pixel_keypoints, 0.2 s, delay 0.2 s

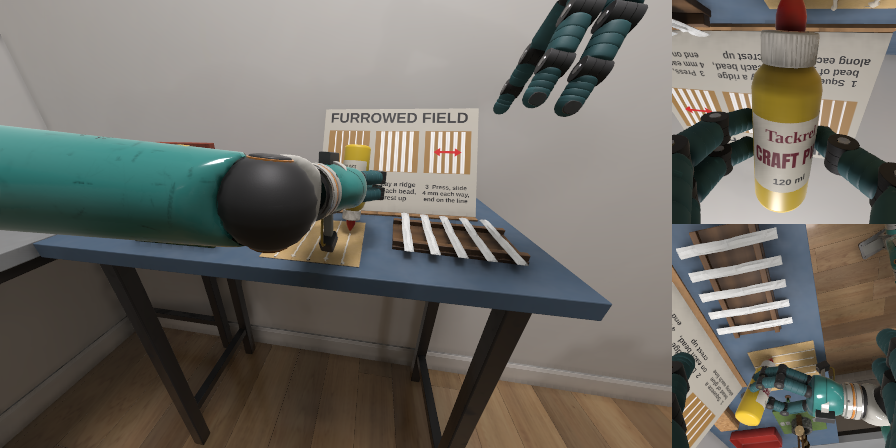R 191 -129 228, -24 83 50, -36 40 -84, 126, tips 0 -75 146, 12 74 147, -12 74 147. L 31 -74 383, 35 -25 90, -94 -15 32, 37, tips 0 27 145, 12 -27 146, -12 -27 146. Base. Head -5 25. Camera 989, 0 -91 -42

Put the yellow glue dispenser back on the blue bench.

R792096499t500500500i500500500m500500500 L492440549506429529529432542t500475491i500521493m500520494 B500500500
